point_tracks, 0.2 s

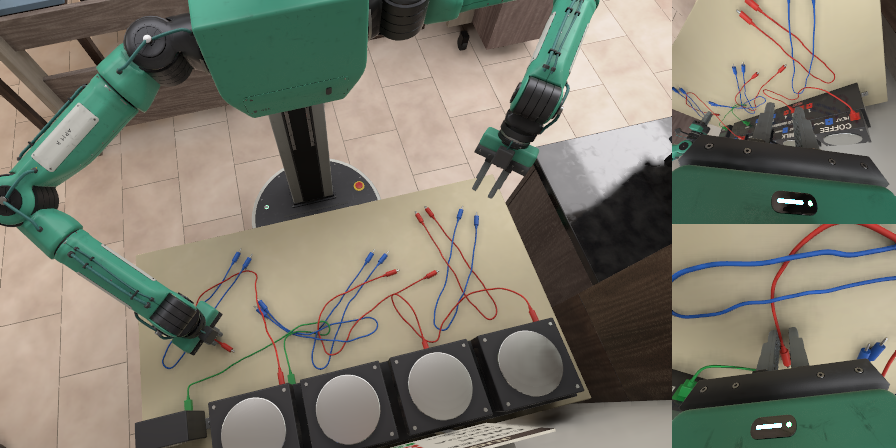R -304 284 1075, 17 46 87, 52 -79 32, 14. L 325 -78 936, -24 74 63, 84 48 -24, 26. Base. Camera 1098, -4 -40 -91
0: (191.8, 324.0, 0.970)
1: (209.5, 342.1, 1.070)
2: (217.8, 330.2, 1.081)
10: (511.4, 140.0, 0.860)
11: (493.8, 192.1, 0.930)
12: (474.3, 182.3, 0.942)
base: (0.000, 0.000, 0.000)

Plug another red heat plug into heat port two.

0: (189.1, 322.9, 0.956)
1: (207.7, 341.7, 1.055)
2: (216.1, 329.6, 1.065)
10: (511.4, 139.9, 0.860)
11: (493.8, 192.0, 0.930)
12: (474.3, 182.2, 0.942)
